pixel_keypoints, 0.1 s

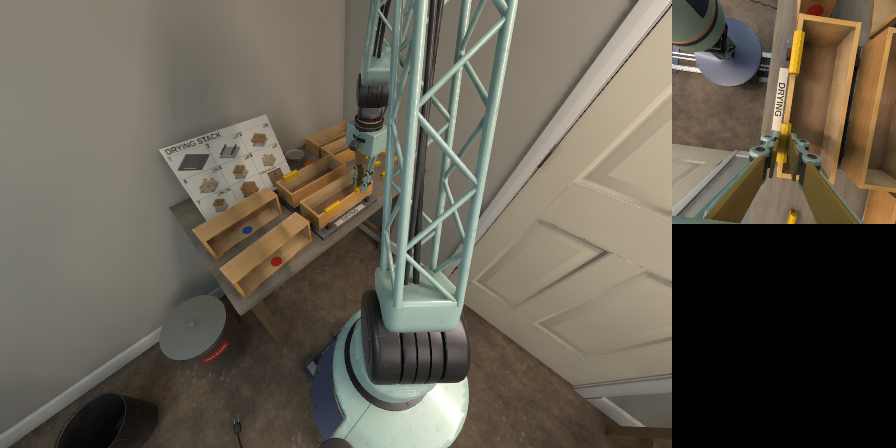R 101 -156 886, 0 65 76, -69 -55 47, 17. Base. Camera 690, 0 -65 -76

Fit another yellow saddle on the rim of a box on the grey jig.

R527401500529444496520436504 B500500500
